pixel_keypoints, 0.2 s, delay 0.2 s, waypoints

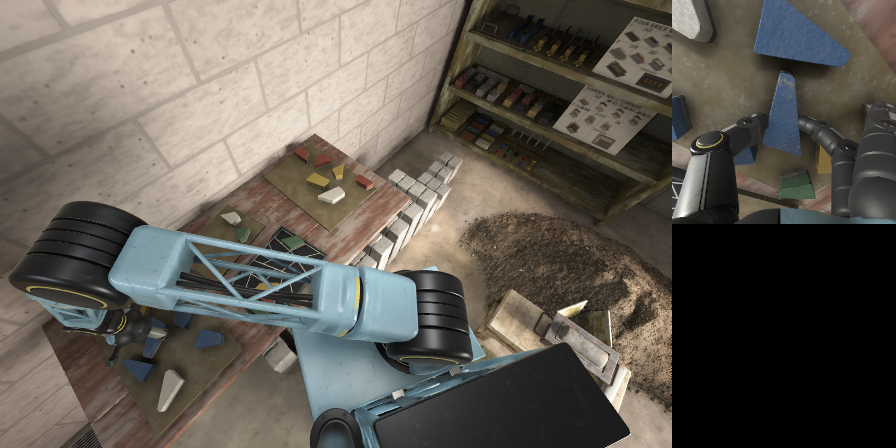R -608 368 917, -2 52 85, -100 -9 3, 37, tips 0 -32 176, 30 115 165, 0 28 178, -30 118 163. Base. Camera 1023, 0 -52 -85

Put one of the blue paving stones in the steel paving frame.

R289649470319662473305660473t500517495i500494504m500476492r500487509 B500500500
